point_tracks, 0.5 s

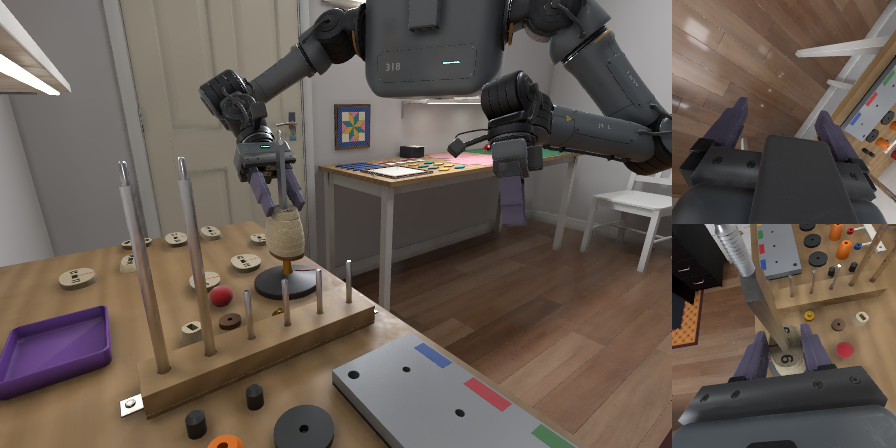R -88 -34 585, 42 82 -39, -84 17 -52, 44. L 301 -10 583, 3 100 -5, -51 -3 -86, 94. Base. Camera 297, -2 -95 -31
0: (259.2, 150.6, 0.632)
1: (299.7, 200.4, 0.601)
2: (264.8, 205.9, 0.568)
10: (509.4, 146.9, 0.590)
11: (511.1, 215.6, 0.534)
12: (515.9, 218.5, 0.632)
base: (0.000, 0.000, 0.000)

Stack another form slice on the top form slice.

0: (259.5, 152.2, 0.633)
1: (304.2, 201.1, 0.607)
2: (260.8, 208.5, 0.565)
10: (509.5, 147.0, 0.590)
11: (511.3, 215.7, 0.535)
12: (516.1, 218.6, 0.632)
